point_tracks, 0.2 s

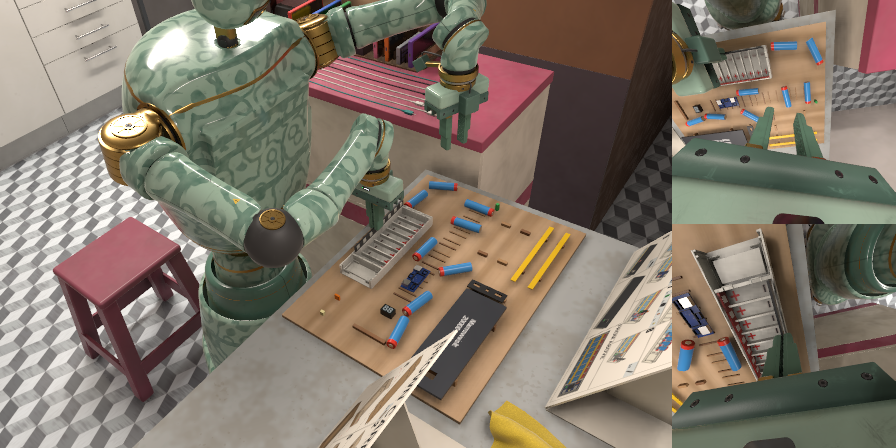R 83 -4 1194, 10 73 67, -78 -37 51, 2. L 227 -163 1113, 8 75 66, 87 -38 33, 29. Base. Camera 851, -8 -75 -66
0: (372.0, 175.4, 1.113)
1: (379.5, 223.2, 1.189)
2: (370.9, 219.4, 1.200)
10: (456.5, 81.5, 1.034)
11: (463.2, 134.0, 1.121)
12: (442.9, 142.5, 1.105)
base: (0.000, 0.000, 0.000)

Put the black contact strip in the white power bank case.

0: (372.1, 176.8, 1.116)
1: (379.2, 224.1, 1.192)
2: (371.4, 220.6, 1.202)
10: (456.6, 81.5, 1.034)
11: (463.2, 134.0, 1.121)
12: (442.9, 142.5, 1.105)
base: (0.000, 0.000, 0.001)
